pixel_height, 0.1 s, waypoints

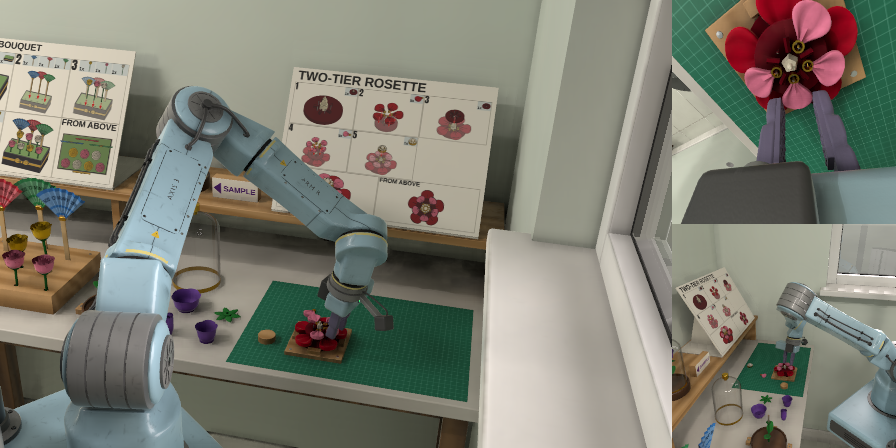R 33 728 1112, -19 98 11, 49 0 87, 23. Camera 775, 2 42 91, 100 -5 0

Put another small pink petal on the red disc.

R333329049500500500510
